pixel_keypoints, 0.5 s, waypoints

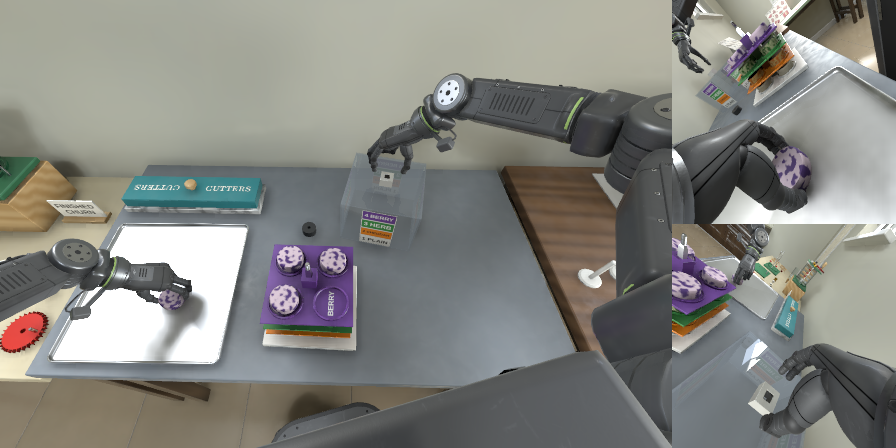R 123 -130 676, 0 60 80, -97 -19 14, 53, tips 13 7 105, 20 72 106, 6 72 105, -8 34 55, -18 33 50. L -374 165 667, 0 59 80, -97 20 -14, 51, tips 13 -8 104, 20 -71 105, 5 -71 105, -8 -34 55, -18 -33 50. Base. Camera 655, 0 -60 -80

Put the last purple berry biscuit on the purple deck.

R561346500570418499535411501t500500500i500500500m500500500r500500500l500500500 L305567487322608490345601487t500493500i500504500m500504500r500500497l500500498 B500500500
